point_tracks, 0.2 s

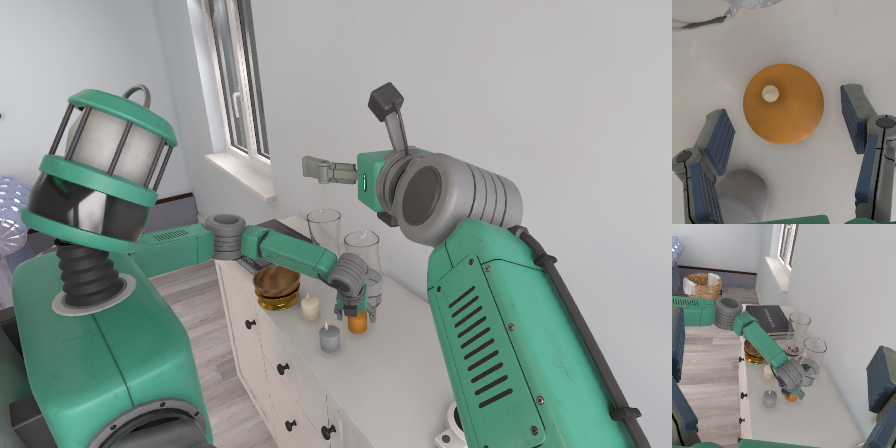R 30 -81 531, -31 -32 90, 95 -14 28, 116. L 56 252 1142, 13 63 76, 98 3 -19, 77. Camera 1555, -5 -91 -42
0: (401.6, 180.0, 0.424)
1: (306.3, 164.3, 0.512)
2: (406.9, 153.6, 0.550)
10: (351.0, 293.4, 1.051)
11: (373.3, 317.1, 1.133)
12: (337.9, 314.4, 1.152)

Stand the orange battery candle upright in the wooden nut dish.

0: (401.9, 180.1, 0.423)
1: (306.5, 164.5, 0.512)
2: (407.1, 153.6, 0.550)
10: (351.6, 296.3, 1.061)
11: (373.5, 319.5, 1.144)
12: (338.5, 316.8, 1.162)
